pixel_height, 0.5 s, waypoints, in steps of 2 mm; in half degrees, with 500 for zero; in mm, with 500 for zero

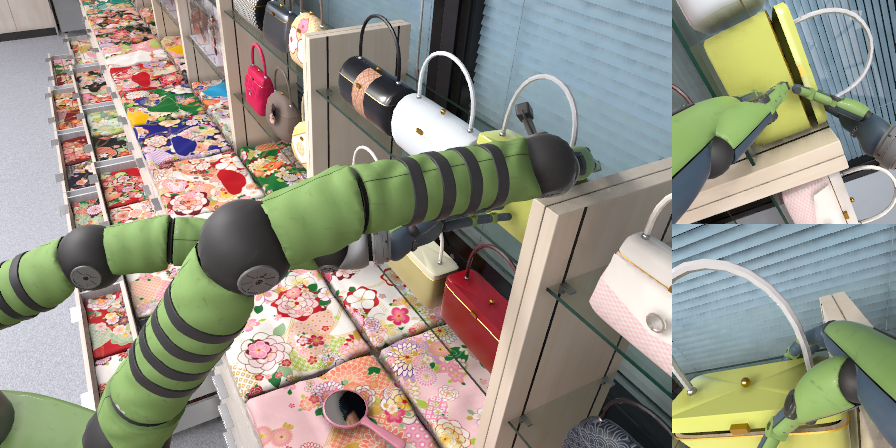R 329 475 803, -12 67 73, 97 -7 22, 84, tips 15 -2 144, 24 95 144, 7 98 144. L 227 532 691, 78 -16 -60, -62 -7 -78, 29, tips 63 -122 85, 27 -162 112, 6 -170 123. Camera 1935, 0 58 82, 100 0 0

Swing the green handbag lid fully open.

R533174732492500516485t504527501i497463494m499472495 L481249697500502500504t500500500m496492491
